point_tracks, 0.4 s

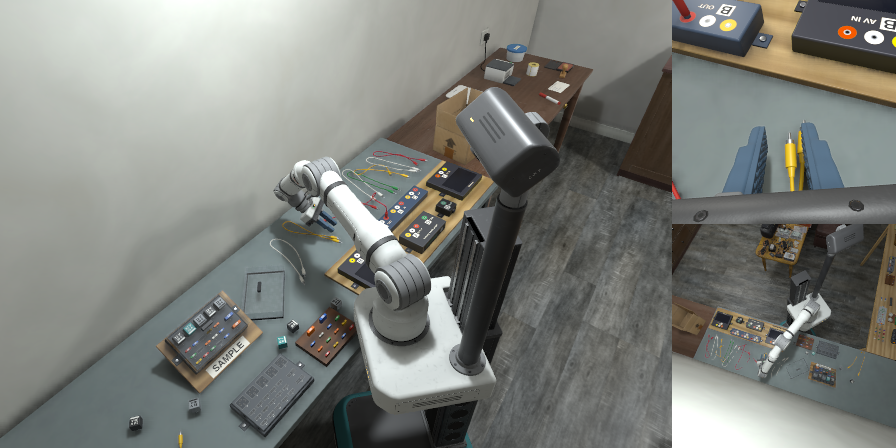R -15 7 1779, 75 59 28, -26 67 -70, 26. Base. Camera 1279, -4 -73 -68
0: (306.5, 205.8, 1.745)
1: (332.7, 220.8, 1.795)
2: (329.4, 229.1, 1.763)
base: (0.000, 0.000, 0.000)

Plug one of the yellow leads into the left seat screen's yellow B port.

0: (305.9, 207.4, 1.754)
1: (332.2, 222.6, 1.801)
2: (328.8, 230.7, 1.768)
